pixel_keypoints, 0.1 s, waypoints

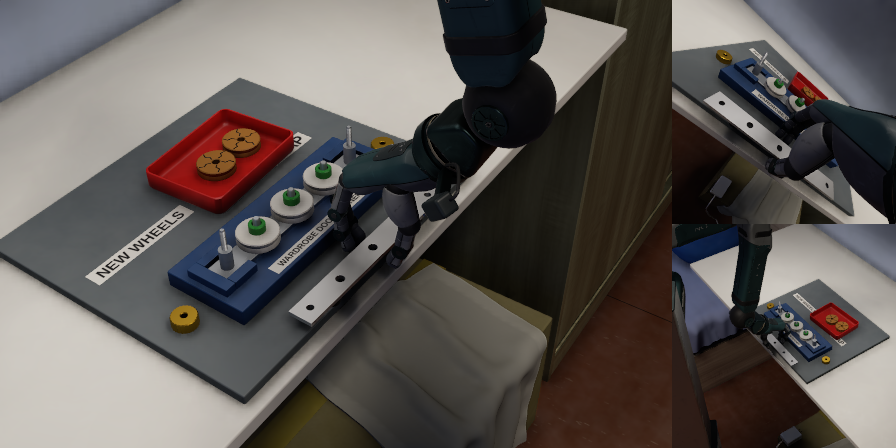R 39 22 909, -2 77 63, -80 -39 45, 35, tips 15 22 124, 24 72 126, 6 72 125. Base. Camera 639, -3 -76 -65

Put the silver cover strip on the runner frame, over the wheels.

R543385499554543502519517497t500507499i499493500m500495500 B501500500
